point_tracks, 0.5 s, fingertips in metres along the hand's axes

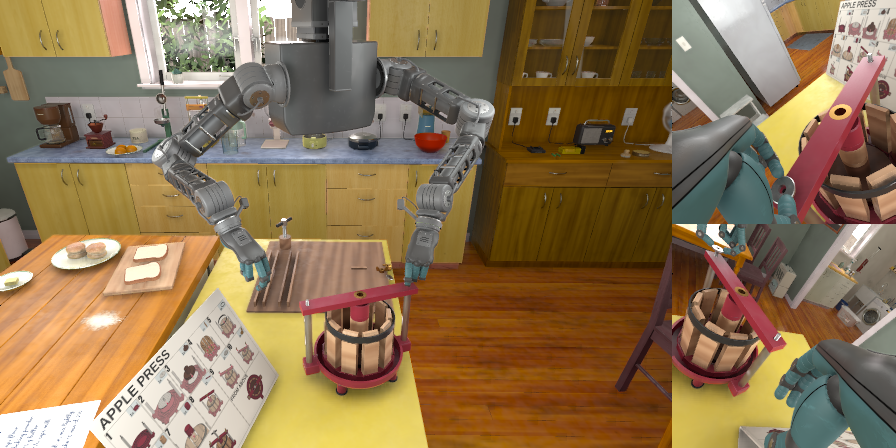R -201 140 1023, 1 90 43, 74 28 -61, 35, tips 15 22 124, 24 72 126, 6 72 125, -10 40 66. L 184 145 1048, -12 88 46, 28 -41 87, 11, tips 17 -28 107, 18 -64 108, 6 -44 64, -10 -42 57. Base. Camera 1692, 0 -90 -44
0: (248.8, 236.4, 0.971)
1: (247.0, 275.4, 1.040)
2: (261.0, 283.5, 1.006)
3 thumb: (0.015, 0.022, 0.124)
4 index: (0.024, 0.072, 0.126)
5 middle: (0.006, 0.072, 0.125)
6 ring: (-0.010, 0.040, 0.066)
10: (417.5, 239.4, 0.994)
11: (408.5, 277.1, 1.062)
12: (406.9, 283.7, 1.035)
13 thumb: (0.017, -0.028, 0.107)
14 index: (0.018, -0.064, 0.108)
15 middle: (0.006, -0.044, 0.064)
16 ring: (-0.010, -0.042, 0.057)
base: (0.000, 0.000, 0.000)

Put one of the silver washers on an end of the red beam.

0: (248.9, 236.4, 0.971)
1: (247.0, 275.4, 1.040)
2: (261.2, 283.5, 1.006)
4 index: (0.023, 0.073, 0.126)
10: (417.0, 242.0, 0.996)
11: (408.1, 280.5, 1.059)
12: (407.2, 284.8, 1.042)
13 thumb: (0.017, -0.030, 0.105)
14 index: (0.019, -0.060, 0.106)
15 middle: (0.006, -0.045, 0.065)
16 ring: (-0.010, -0.041, 0.058)
